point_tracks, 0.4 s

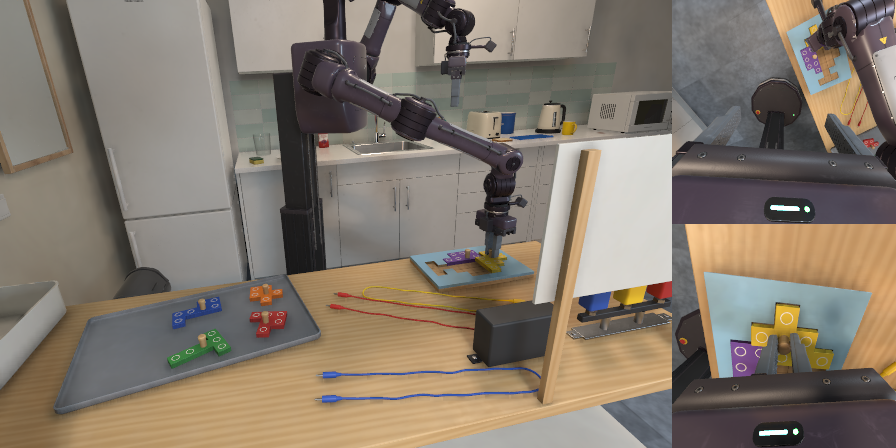R 468 83 1117, 5 94 35, 40 30 -87, 15. L 356 -367 1113, 5 94 35, -31 35 -88, 110. Base. Camera 538, -5 -94 -35
0: (495.1, 213.0, 1.075)
1: (486.6, 248.7, 1.132)
2: (495.6, 253.0, 1.102)
10: (456.8, 56.5, 1.071)
11: (453.5, 101.6, 1.055)
12: (454.8, 99.2, 1.170)
base: (0.000, 0.000, 0.000)

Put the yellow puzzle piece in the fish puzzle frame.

0: (495.0, 214.9, 1.078)
1: (484.1, 249.1, 1.144)
2: (498.3, 256.0, 1.095)
